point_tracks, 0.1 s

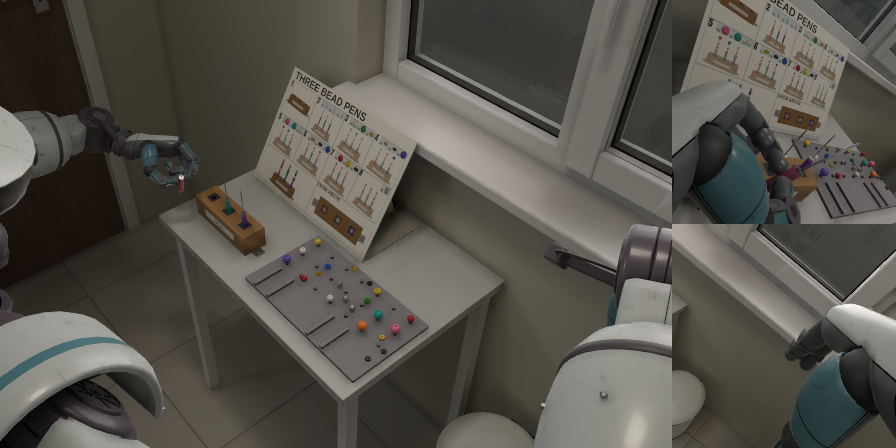R 345 142 811, -1 75 66, 64 -51 58, 119, tips 21 -14 152, 30 130 154, 6 130 155. L -346 -93 1553, 51 81 -30, -83 37 -41, 0, tips 25 -43 133, 27 -68 136, 9 -56 80. Base. Camera 1823, 0 -74 -67
0: (658.4, 272.3, 0.731)
1: (601.7, 380.7, 0.771)
2: (647.8, 309.0, 0.851)
3: (0.021, -0.014, 0.152)
4: (0.030, 0.130, 0.154)
5: (0.006, 0.130, 0.155)
10: (159.6, 141.4, 1.589)
11: (178.4, 183.7, 1.549)
12: (186.5, 180.6, 1.557)
13: (0.025, -0.043, 0.133)
14: (0.027, -0.068, 0.136)
15: (0.009, -0.056, 0.080)
base: (0.000, 0.000, 0.000)

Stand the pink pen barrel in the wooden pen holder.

0: (658.5, 272.3, 0.731)
1: (601.7, 380.7, 0.770)
2: (647.9, 309.0, 0.850)
10: (167.2, 143.6, 1.612)
11: (188.5, 179.7, 1.558)
12: (196.3, 176.6, 1.567)
13: (0.024, -0.047, 0.132)
14: (0.028, -0.063, 0.133)
